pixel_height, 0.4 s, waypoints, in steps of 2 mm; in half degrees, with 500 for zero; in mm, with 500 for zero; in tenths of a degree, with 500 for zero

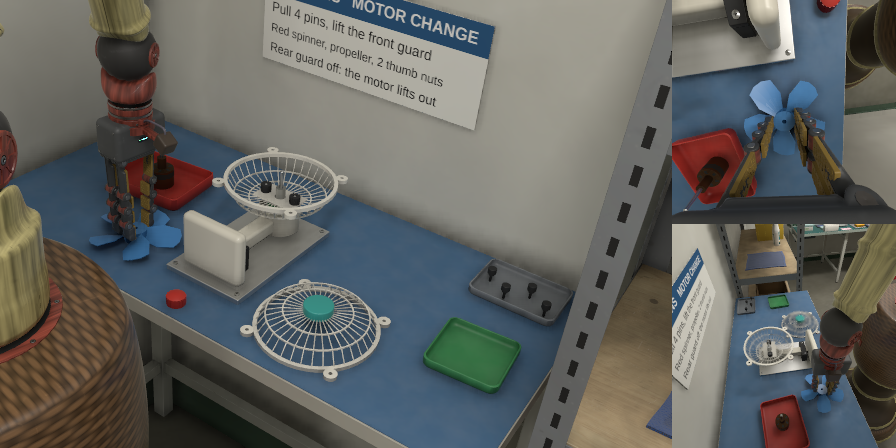R -251 727 1101, 0 100 0, -63 0 -78, 33. Base. Camera 1565, 5 54 84, 100 -9 0

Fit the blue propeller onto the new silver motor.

R140156474500500500467 B500500500
